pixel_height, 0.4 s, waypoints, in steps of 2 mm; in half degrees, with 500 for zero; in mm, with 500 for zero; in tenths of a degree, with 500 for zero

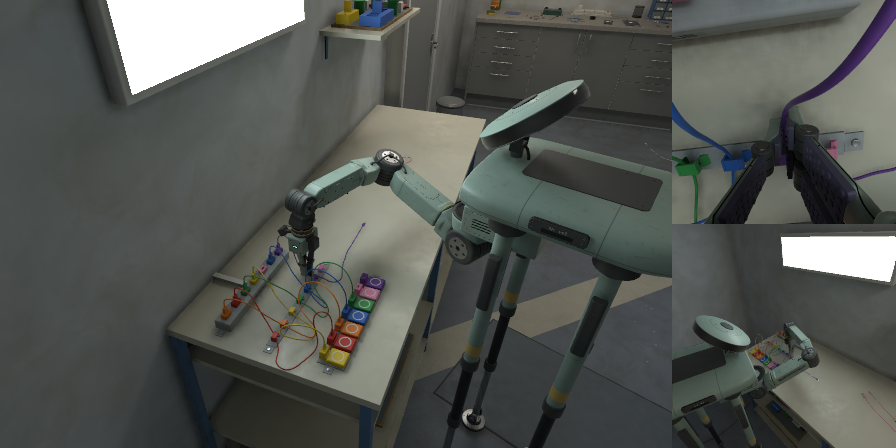R -103 922 1069, 0 100 1, 50 -1 87, 2. Base. Camera 1810, 0 57 82, 100 1 0

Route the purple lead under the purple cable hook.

R302270449500517500498 B500500500
